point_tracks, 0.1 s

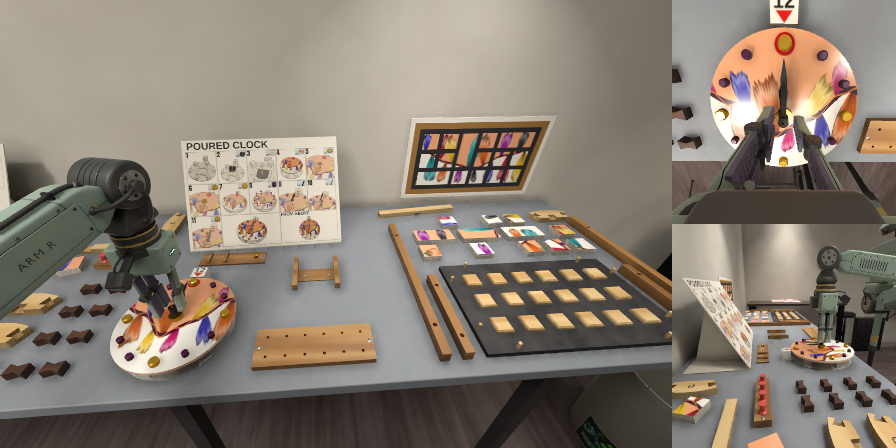R -314 148 522, 0 83 55, 100 -4 6, 24. Base. Camera 1362, 0 -83 -55
0: (144.7, 251.9, 0.456)
1: (156.7, 301.9, 0.520)
2: (181.0, 300.6, 0.523)
base: (0.000, 0.000, 0.000)

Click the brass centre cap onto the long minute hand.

0: (145.9, 241.2, 0.453)
1: (158.8, 292.8, 0.518)
2: (181.1, 291.4, 0.521)
